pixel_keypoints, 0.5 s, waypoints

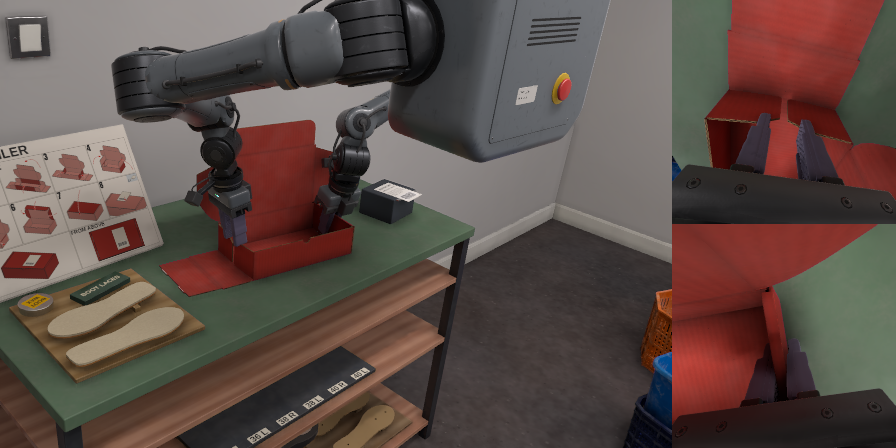R -21 7 1584, -27 73 62, 78 -21 58, 12. L -217 24 1398, 4 85 53, -62 -39 68, 31. Base. Camera 707, 9 -90 -42

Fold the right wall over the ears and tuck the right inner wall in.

R507454497486504504494501501 L392449502394514503407530500 B500500500
